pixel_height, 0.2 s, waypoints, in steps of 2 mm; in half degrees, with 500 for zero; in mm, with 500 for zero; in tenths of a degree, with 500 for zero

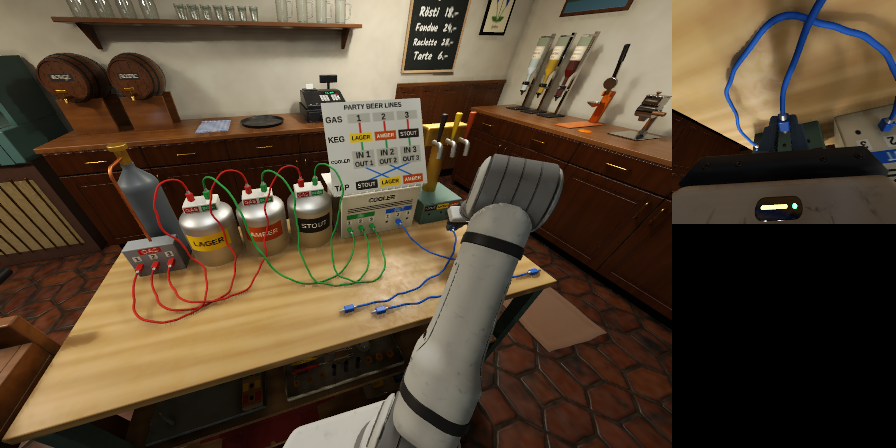R 428 527 691, 0 87 49, -100 0 0, 15. Base. Camera 1396, 0 60 80, 100 0 0

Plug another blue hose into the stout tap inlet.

R442222431500472500485 B500500500
